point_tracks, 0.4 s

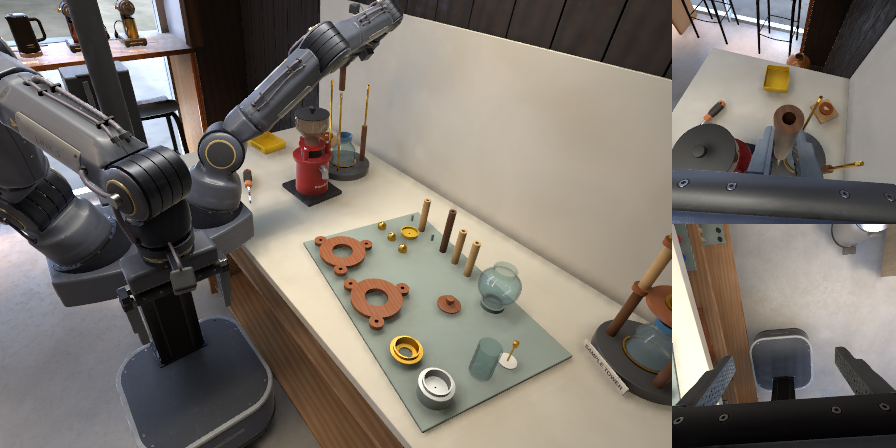R -218 132 583, -4 80 60, -80 33 -50, 110. L 24 -519 1290, -53 27 80, 69 -41 60, 19. Base. Camera 781, 4 -80 -60
0: (168.0, 251.2, 0.511)
1: (226.9, 294.8, 0.615)
2: (138.5, 334.6, 0.550)
10: (364.6, 38.0, 1.194)
11: (346.6, 61.0, 1.301)
12: (338.4, 63.0, 1.278)
base: (0.000, 0.000, 0.000)

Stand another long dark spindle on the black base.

0: (167.9, 251.2, 0.511)
1: (226.9, 294.7, 0.615)
2: (138.5, 334.6, 0.550)
10: (364.0, 43.8, 1.203)
11: (344.3, 66.6, 1.305)
12: (340.1, 67.7, 1.293)
